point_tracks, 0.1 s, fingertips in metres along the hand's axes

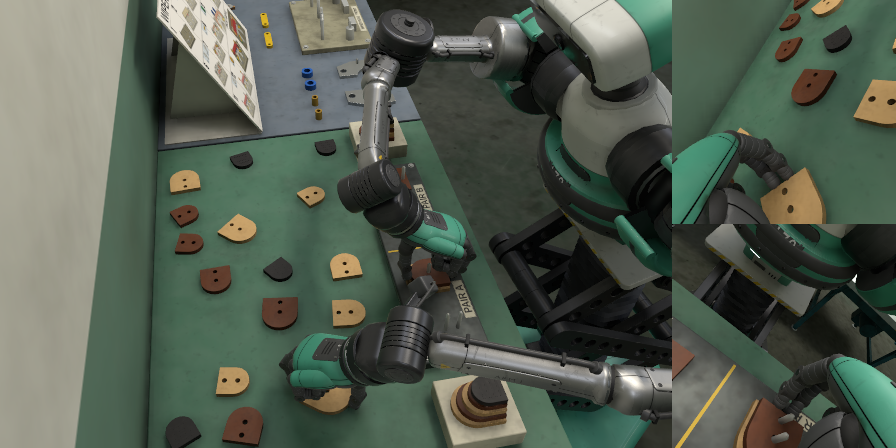R 146 67 951, 2 72 70, 98 -14 12, 52, tips 15 8 124, 24 75 125, 6 75 125, -10 41 60, -21 40 54. L -11 219 839, 1 70 71, 88 33 -34, 59, tips 15 -7 124, 24 -81 125, 6 -81 125, -10 -40 61, -21 -40 55. Camera 1624, -1 -70 -71
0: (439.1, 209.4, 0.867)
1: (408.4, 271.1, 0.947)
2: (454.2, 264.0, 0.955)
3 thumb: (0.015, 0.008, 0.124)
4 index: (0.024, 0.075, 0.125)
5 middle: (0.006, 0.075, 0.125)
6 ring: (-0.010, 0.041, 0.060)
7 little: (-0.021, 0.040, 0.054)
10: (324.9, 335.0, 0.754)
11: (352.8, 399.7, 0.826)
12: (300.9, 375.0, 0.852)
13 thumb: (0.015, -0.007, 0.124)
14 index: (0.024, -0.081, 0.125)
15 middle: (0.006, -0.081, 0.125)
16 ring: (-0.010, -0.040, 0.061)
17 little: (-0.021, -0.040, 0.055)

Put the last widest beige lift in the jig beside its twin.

0: (438.8, 209.6, 0.867)
1: (409.3, 271.1, 0.947)
2: (453.0, 264.3, 0.955)
3 thumb: (0.015, 0.009, 0.124)
4 index: (0.023, 0.074, 0.125)
5 middle: (0.006, 0.074, 0.125)
6 ring: (-0.011, 0.041, 0.059)
10: (325.4, 334.9, 0.753)
11: (348.1, 397.0, 0.828)
12: (306.4, 377.2, 0.849)
13 thumb: (0.015, -0.014, 0.124)
14 index: (0.024, -0.078, 0.125)
15 middle: (0.006, -0.079, 0.125)
16 ring: (-0.010, -0.041, 0.061)
17 little: (-0.021, -0.040, 0.054)
